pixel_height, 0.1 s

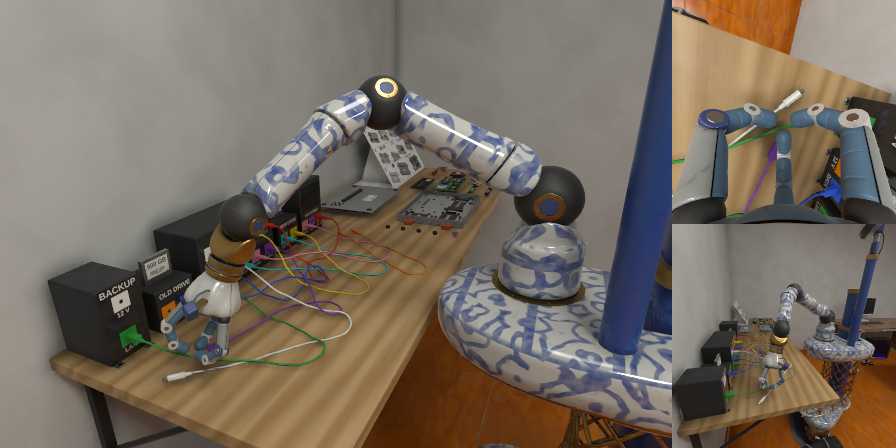R -258 451 632, -41 90 -14, -72 -22 66, 18, tips 0 -17 133, 14 8 133, -15 8 133. Base. Camera 494, -1 34 94, 100 4 0

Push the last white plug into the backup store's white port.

R187362027501499499500t500500500i500500500m500500500 B500500500
